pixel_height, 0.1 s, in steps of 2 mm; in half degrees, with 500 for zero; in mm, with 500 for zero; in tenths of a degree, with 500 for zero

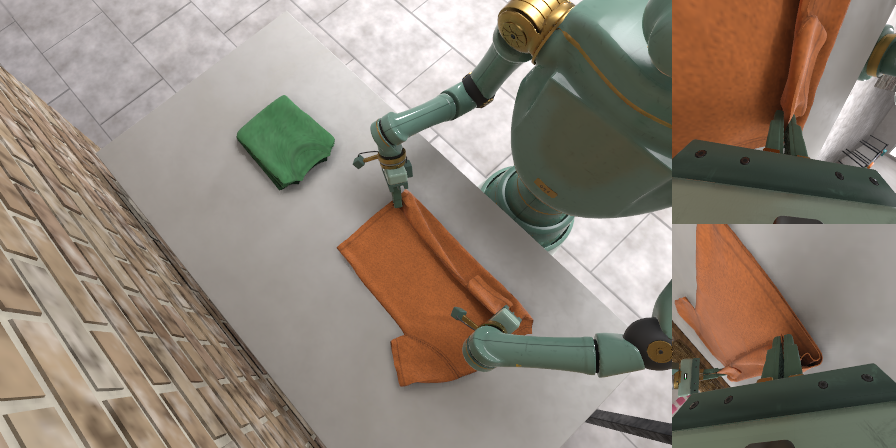R 92 1146 415, 12 82 -56, -14 57 81, 3. L 331 1147 112, 42 82 38, 61 -57 55, 4. Base. Camera 1979, -6 95 30, 100 6 0

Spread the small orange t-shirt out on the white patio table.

R394201416502504502502 L501316415502500497498 B500500500
